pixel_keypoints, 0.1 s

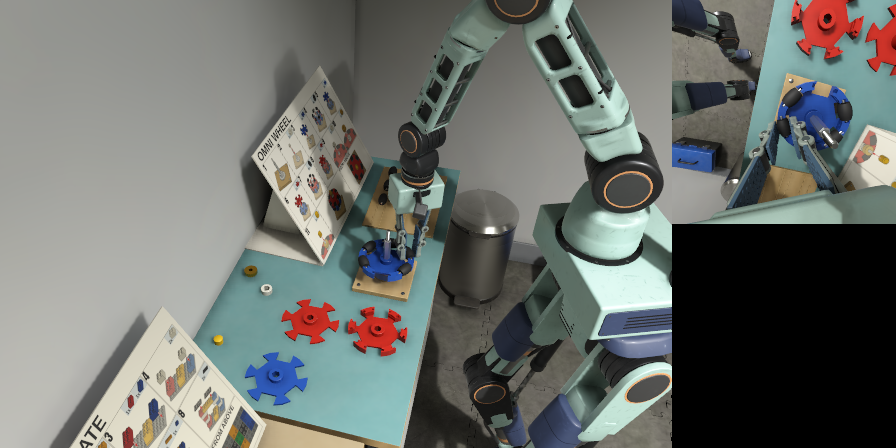R 156 51 1364, -1 76 65, -97 16 -20, 21. Base. Camera 996, 0 -76 -65

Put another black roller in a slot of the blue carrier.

R577468500583531501561538499
